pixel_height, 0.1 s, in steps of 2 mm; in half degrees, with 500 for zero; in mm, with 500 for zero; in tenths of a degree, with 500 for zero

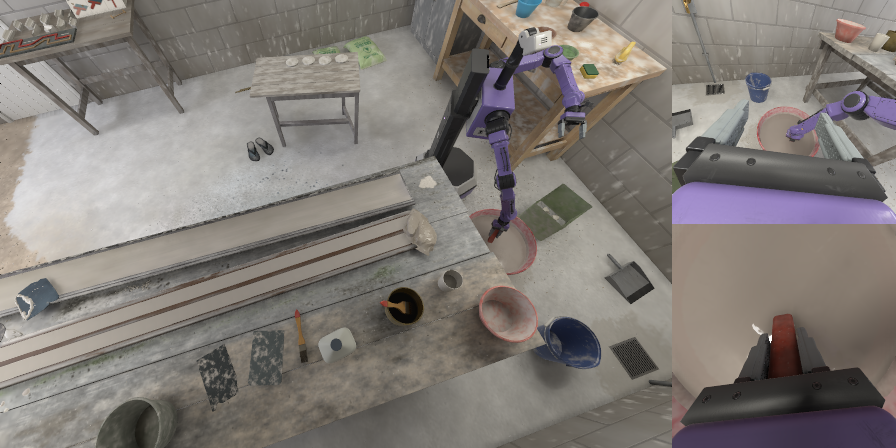R 1027 1775 732, -10 93 -34, -95 1 30, 38. L 1218 1146 1046, -14 34 -93, -99 0 15, 94. Base. Camera 2030, -5 90 43, 100 5 0

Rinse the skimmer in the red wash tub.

R499236128499500500463 L571135442 B500500500
